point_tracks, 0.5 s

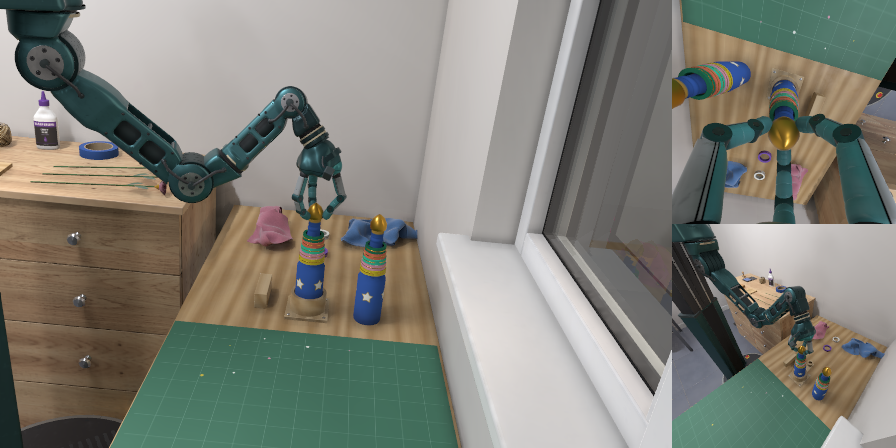R -46 -28 1329, -9 91 40, -95 -19 24, 32, tips 0 -25 152, 21 12 152, -20 12 151. Base. Camera 759, 9 -91 -40
0: (318.5, 158.2, 1.281)
1: (325.5, 212.3, 1.323)
2: (303.5, 207.9, 1.335)
3: (0.000, -0.025, 0.152)
4: (0.021, 0.012, 0.152)
5: (-0.020, 0.012, 0.151)
base: (0.000, 0.000, 0.000)

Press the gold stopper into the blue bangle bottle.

0: (318.4, 159.1, 1.283)
1: (328.5, 213.8, 1.323)
2: (300.0, 208.0, 1.338)
3: (0.000, -0.033, 0.152)
4: (0.029, 0.017, 0.152)
5: (-0.028, 0.016, 0.151)
